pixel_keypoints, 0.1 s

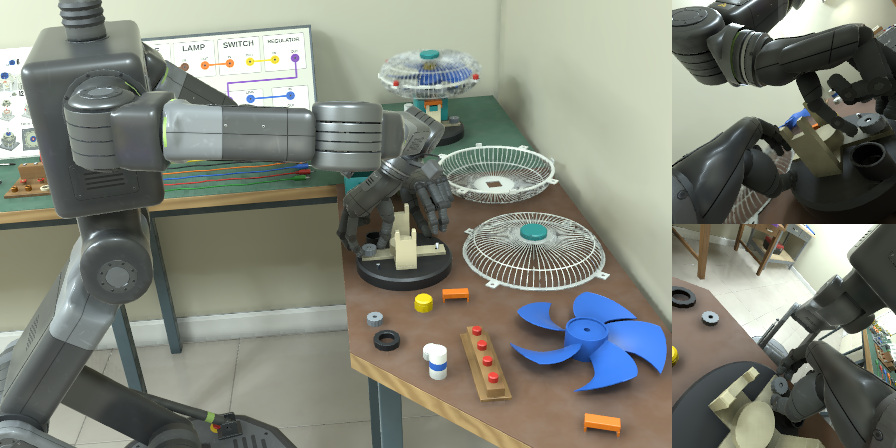R 61 39 1282, 6 88 47, -95 20 -24, 29, tips 15 25 124, 24 69 125, 7 69 125, -10 41 62, -22 40 56. L 179 8 1315, 33 94 -13, -30 24 92, 29, tips 15 -25 124, 24 -69 125, 6 -69 126, -10 -40 66, -21 -39 60. Camera 688, -7 -88 -47

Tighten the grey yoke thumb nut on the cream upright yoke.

R528441501540523505524537495t500500500i500500500m500500500r500500503l500501502 L573421503587516509602505498t496515501i500500500m500500500r500500499l500500500
